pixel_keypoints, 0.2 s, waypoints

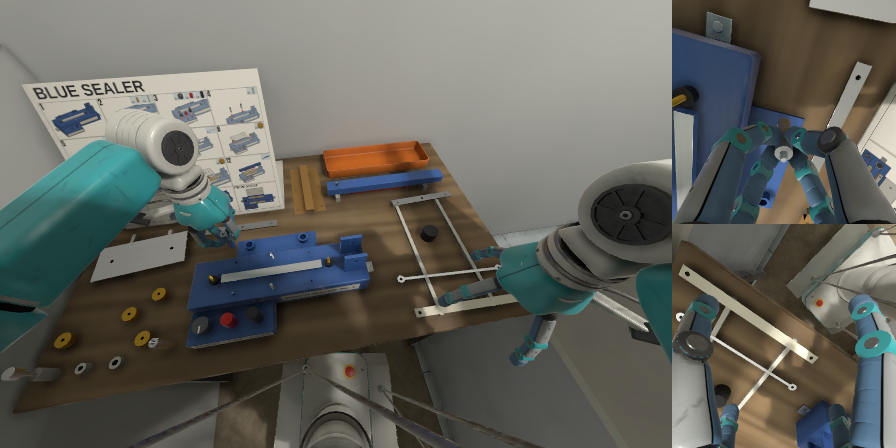R 232 112 327, 1 57 82, -100 1 1, 126, tips 0 -73 123, 72 0 123, 0 72 123, -72 0 123. L -224 24 450, -1 58 81, -94 -28 19, 8, tips 0 11 123, 11 0 123, 0 -11 123, -11 0 123. Base. Head 0 55. Camera 453, 0 -57 -82

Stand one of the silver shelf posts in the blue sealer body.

R723561502i500500500m500500500r500500500 L379448516401507512408512513t500487492i481500488m500521487r518500488 B500500500
